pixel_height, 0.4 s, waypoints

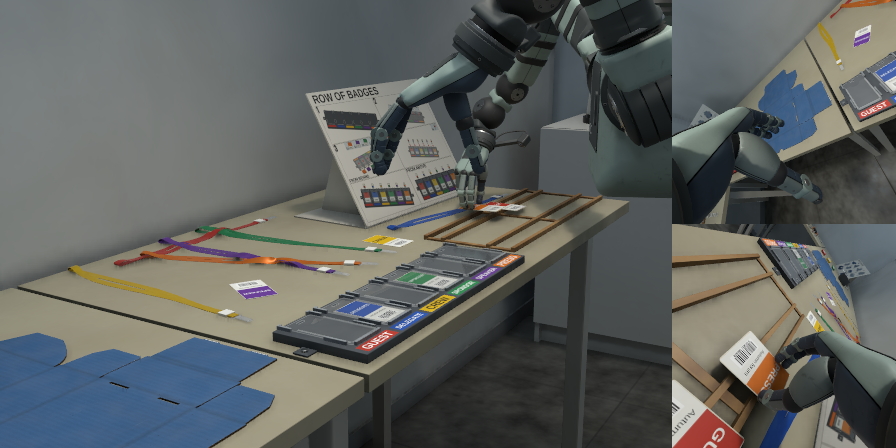R 281 394 1760, 0 100 -1, -56 -1 -83, 39, tips 12 11 105, 20 62 105, 6 64 105, -8 35 48. L 95 156 882, 0 100 0, 98 0 -21, 81, tips 13 10 103, 18 -89 104, 3 -90 105, -11 -90 102. Base. Camera 427, 0 24 97, 100 2 0

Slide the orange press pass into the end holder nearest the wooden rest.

R473198040500500500485t501512498i499495499m500494499r500501499 L429163271500500500500 B500500500
